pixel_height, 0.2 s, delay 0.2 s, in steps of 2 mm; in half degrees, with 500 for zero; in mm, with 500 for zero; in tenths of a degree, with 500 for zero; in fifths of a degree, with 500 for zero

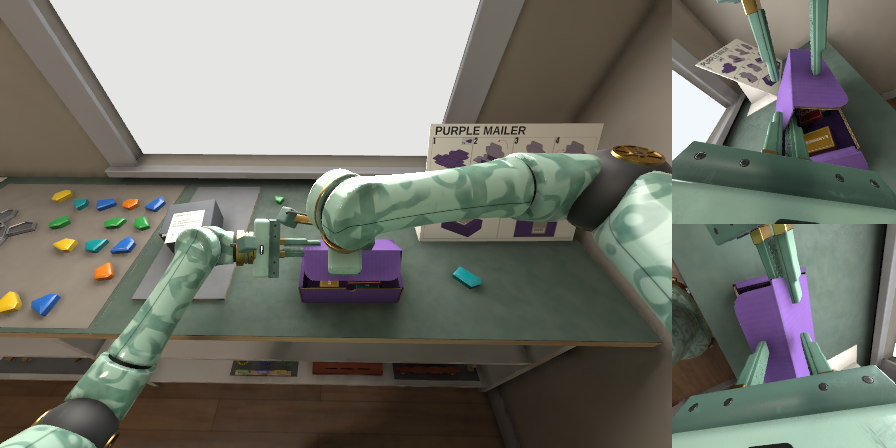R 12 384 295, -1 91 41, 0 -41 91, 46. L -46 417 333, 95 24 20, -5 74 -67, 6. Base. Head 0 46. Camera 1337, 0 72 69, 100 0 0

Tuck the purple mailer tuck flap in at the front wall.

R341257458500500500501 L314255452524500499494 B500500500
